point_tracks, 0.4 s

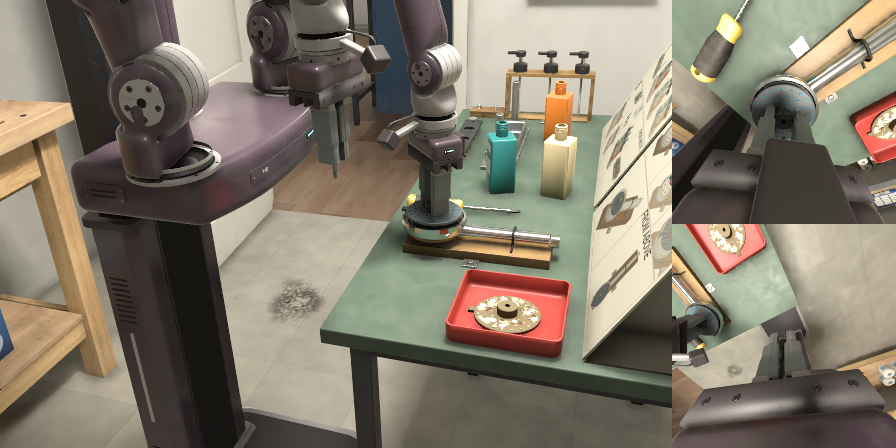R -3 -93 902, 8 89 45, -60 40 -69, 10. L 161 -34 1144, 7 89 46, 35 41 -84, 27. Base. Camera 577, -7 -89 -45
0: (324.4, 58.5, 0.848)
1: (339.3, 147.3, 0.912)
2: (325.4, 155.0, 0.892)
10: (433.4, 132.6, 1.089)
11: (440.2, 207.6, 1.124)
12: (426.9, 196.5, 1.163)
base: (0.000, 0.000, 0.000)

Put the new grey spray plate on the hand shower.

0: (324.6, 58.4, 0.848)
1: (337.1, 148.6, 0.909)
2: (327.8, 153.7, 0.895)
10: (433.0, 138.1, 1.093)
11: (438.4, 211.4, 1.133)
12: (427.9, 202.6, 1.164)
